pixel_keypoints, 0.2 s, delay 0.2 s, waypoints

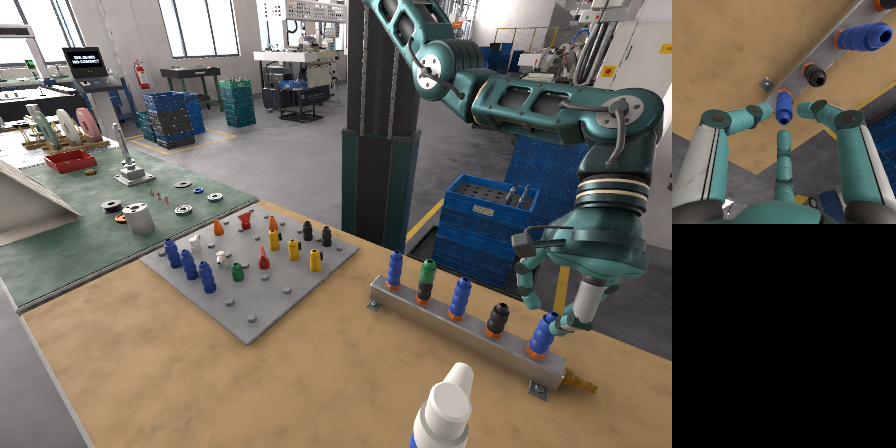R 299 120 409, 0 85 52, 38 -48 79, 34, tips 0 -25 152, 22 13 152, -22 13 152. Base. Camera 438, -1 -85 -52

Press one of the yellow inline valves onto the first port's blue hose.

R699451535672586526669548531t500501500i500500500m500500500 B500500500
